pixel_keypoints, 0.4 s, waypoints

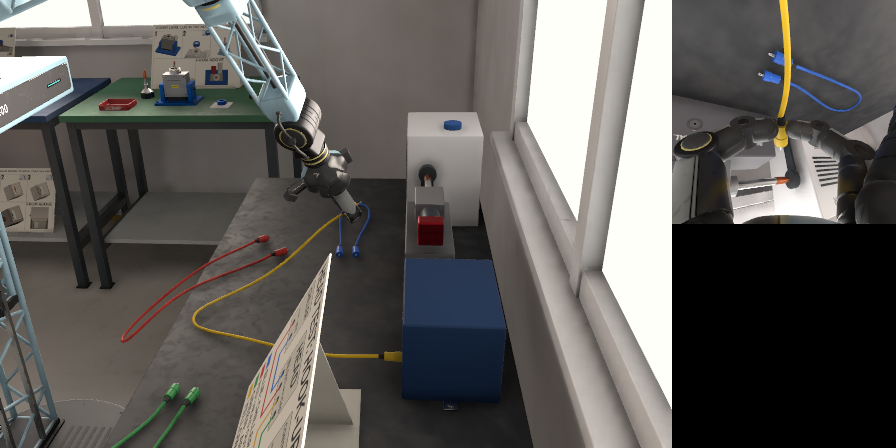R 25 -30 1512, 36 61 71, -45 -55 70, 7, tips 0 -18 157, 30 124 158, 0 12 159, -30 126 156. Camera 749, -4 -90 -43

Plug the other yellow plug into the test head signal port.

R508478473532534473531523470t500517489i500500500m500472479r500500500
